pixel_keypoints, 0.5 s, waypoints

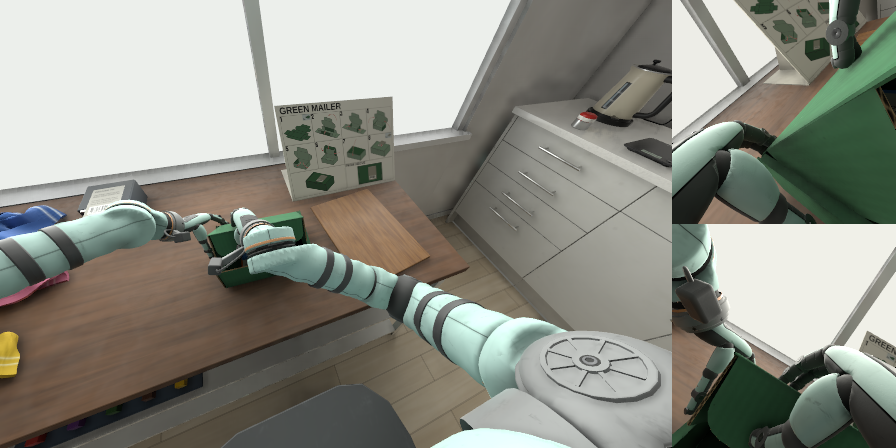R -222 24 509, -49 40 78, -27 -91 30, 45, tips 13 10 105, 18 67 106, 4 67 105. L -310 42 595, 27 66 70, -10 74 -66, 81, tips 13 9 104, 18 -87 104, 4 -87 105. Base. Head -22 39. Camera 1314, 7 -66 -75

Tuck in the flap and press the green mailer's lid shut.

R416511514407545532402509508t498504500i500501499m500500500 L350474500375544505391503496t500500500i500508502 B500500500
